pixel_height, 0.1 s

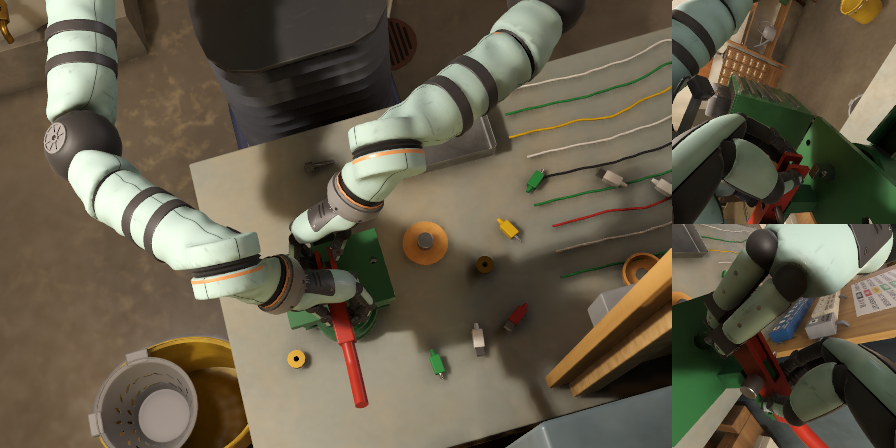R -87 1008 216, 8 94 -32, 97 0 25, 14, tips 14 26 104, 21 53 105, 6 53 105. L -107 1006 290, 8 94 -33, 97 0 23, 11, tips 13 -29 103, 20 -52 106, 6 -53 106. Base. Camera 1303, -9 94 32, 100 9 0

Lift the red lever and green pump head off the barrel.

R338307336500500500486t507548461i494472485m498473483 L322248335500499499489t508457466i494531482m497529480 B500500500
